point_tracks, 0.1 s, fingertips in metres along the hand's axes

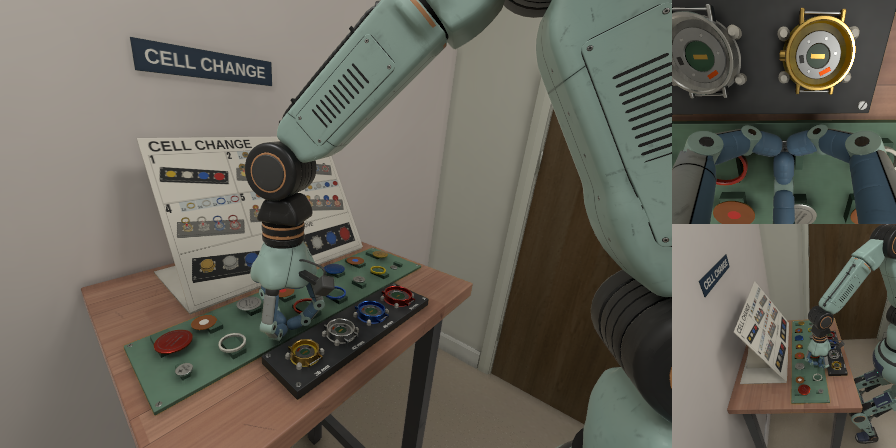R -81 165 488, -4 95 32, -97 4 -24, 7, tips 0 -11 133, 10 6 134, -10 5 134. Base. Camera 1179, 3 -95 -31
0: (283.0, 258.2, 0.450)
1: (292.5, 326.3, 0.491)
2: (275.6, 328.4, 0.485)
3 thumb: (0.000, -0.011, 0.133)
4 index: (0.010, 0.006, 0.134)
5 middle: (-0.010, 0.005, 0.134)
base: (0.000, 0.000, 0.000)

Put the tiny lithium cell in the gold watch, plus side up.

0: (282.8, 257.6, 0.450)
1: (290.5, 326.0, 0.490)
2: (277.7, 327.6, 0.485)
3 thumb: (0.000, -0.010, 0.131)
4 index: (0.008, 0.005, 0.131)
5 middle: (-0.007, 0.004, 0.131)
